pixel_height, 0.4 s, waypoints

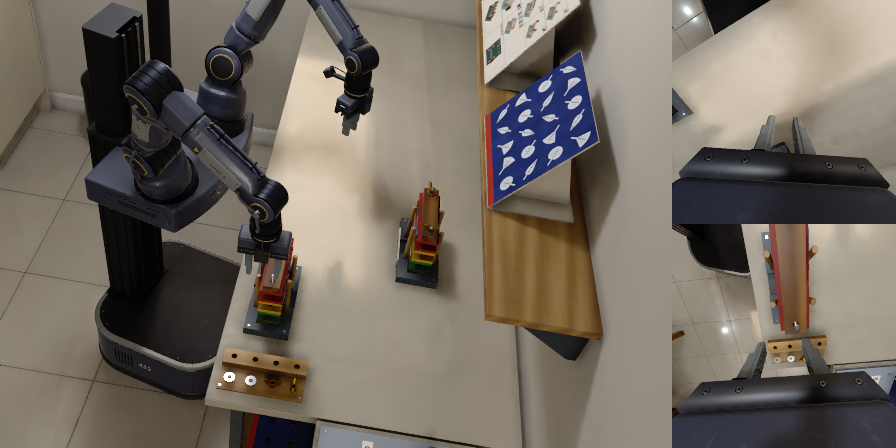R 1 1308 1076, 1 100 0, 99 -1 -12, 51. L 203 1293 1591, 0 100 0, 60 0 80, 24. Base. Camera 1535, 9 72 68, 99 -13 0

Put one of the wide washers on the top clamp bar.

R240330128500500501489 L349127242500500500500 B500500500
